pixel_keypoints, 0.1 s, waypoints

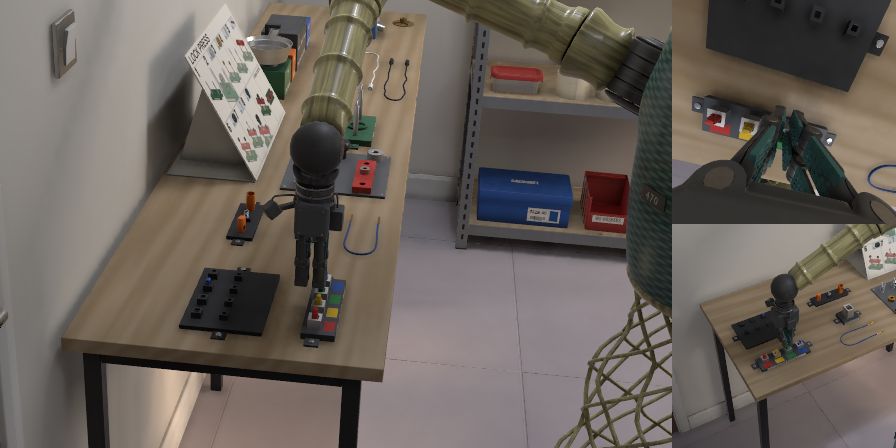R -42 86 1890, -5 90 44, 11 -43 89, 8. Base. Camera 962, 5 -90 -44

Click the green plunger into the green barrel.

R477486502473585503475575501 B501500500
